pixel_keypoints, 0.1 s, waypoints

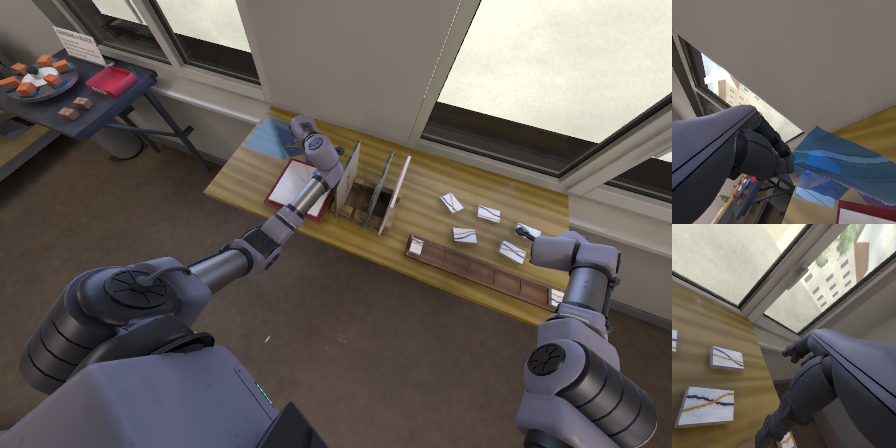R 652 81 676, 36 40 84, 85 -51 -12, 96, tips 15 -12 123, 26 105 124, 5 106 125, -16 106 122, -40 102 103. L -118 -311 786, -39 -6 92, 16 98 13, 0, tips 13 -40 125, 21 -49 125, 5 -44 70, -11 -41 62, -27 -38 57. Base. Camera 797, 0 -42 -91

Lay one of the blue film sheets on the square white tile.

R735517499695553499732524499 L469372485459392487458383487t502492498i499506498m500500501r500501501l500500500 B499500500
